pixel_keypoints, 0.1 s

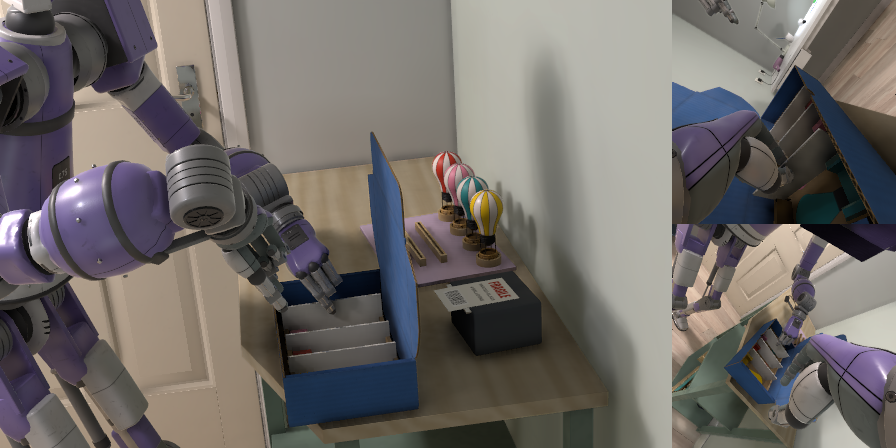R -71 82 1230, 49 78 39, -14 -38 92, 18, tips 15 24 125, 15 70 126, 6 43 74, -10 40 66. L -10 128 1626, 52 81 27, -21 -18 96, 0, tips 15 -41 123, 17 -52 125, 7 -45 62, -10 -43 55. Base. Camera 815, -9 -92 -39

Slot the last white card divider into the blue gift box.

R387484500441608502439591498t500500500i500500500m500499500r500500500 L454535502492622502495627502t507476489i504526486m500500500r500500500 B500500500
